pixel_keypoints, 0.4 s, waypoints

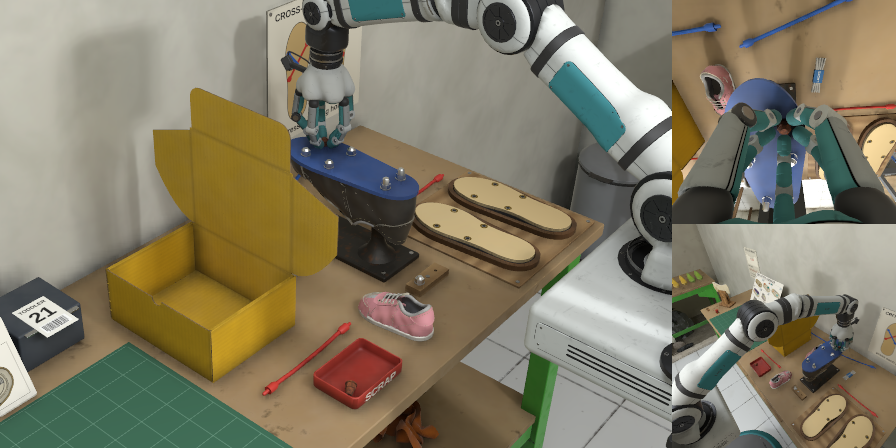R -22 -161 1890, -3 84 54, 99 10 -10, 21, tips 0 -19 146, 17 -6 147, 11 15 146, -11 15 147, -18 -6 146. Base. Camera 1906, 3 -84 -55

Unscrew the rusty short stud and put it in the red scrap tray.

R489282500482369500492371501t500507500i492502500m496494500r504494500l507502500
